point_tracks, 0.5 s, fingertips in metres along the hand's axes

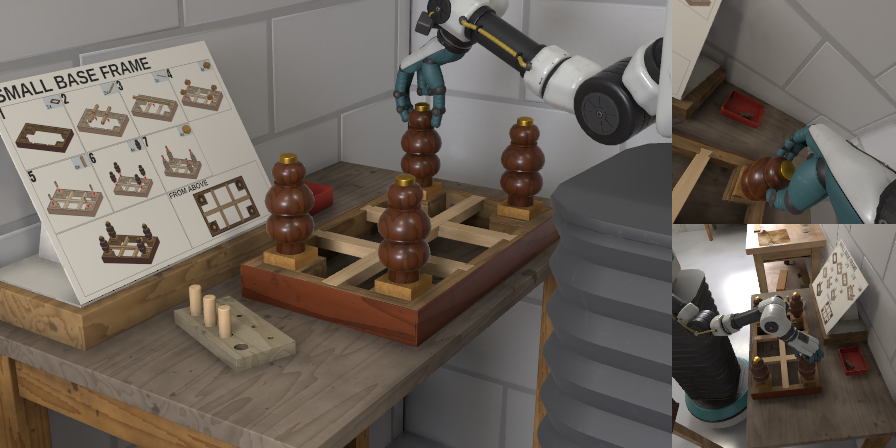R 140 -180 1622, 1 94 34, -67 -25 70, 43, tips 15 13 125, 24 72 126, 6 71 125, -10 40 66, -21 39 60. Base. Camera 566, -1 -94 -34
0: (420.9, 41.5, 1.581)
1: (433.6, 117.6, 1.600)
2: (405.8, 111.1, 1.644)
3 thumb: (0.015, 0.013, 0.125)
4 index: (0.024, 0.072, 0.126)
5 middle: (0.006, 0.071, 0.125)
6 ring: (-0.010, 0.040, 0.066)
7 little: (-0.021, 0.039, 0.060)
base: (0.000, 0.000, 0.000)

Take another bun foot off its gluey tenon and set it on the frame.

0: (421.2, 40.3, 1.580)
1: (429.9, 115.5, 1.605)
2: (410.0, 110.9, 1.637)
3 thumb: (0.016, 0.031, 0.122)
4 index: (0.023, 0.063, 0.124)
5 middle: (0.006, 0.064, 0.123)
6 ring: (-0.010, 0.040, 0.061)
7 little: (-0.020, 0.039, 0.055)
